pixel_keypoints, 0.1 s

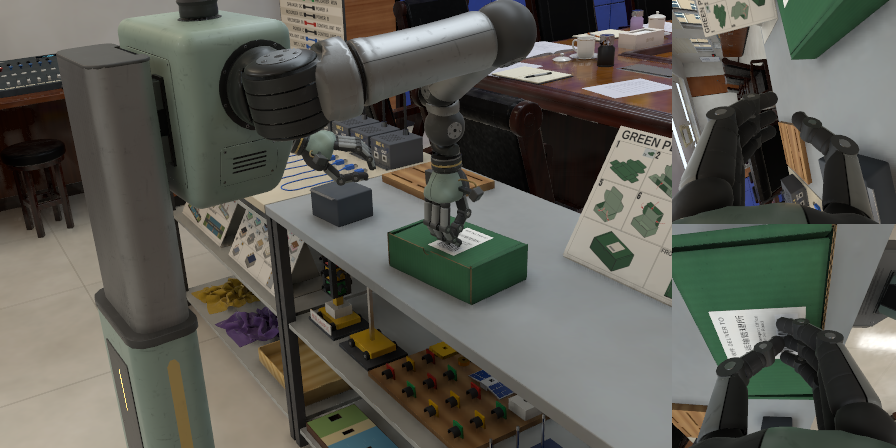R 233 24 1564, 11 90 41, -79 33 -51, 0, tips 0 -8 143, 23 1 145, 0 6 147, -23 1 145. L 66 -126 1739, 91 35 20, -40 83 38, 18, tips 0 18 145, 23 -16 146, 0 -17 147, -23 -16 146. Base. Camera 738, -7 -92 -38

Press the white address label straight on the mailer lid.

R609440502616518503607524501t500507497i500498498m500495498r500498498 L479386500525424499530407501t500499500i500500500m500500500r500500500 B500500500
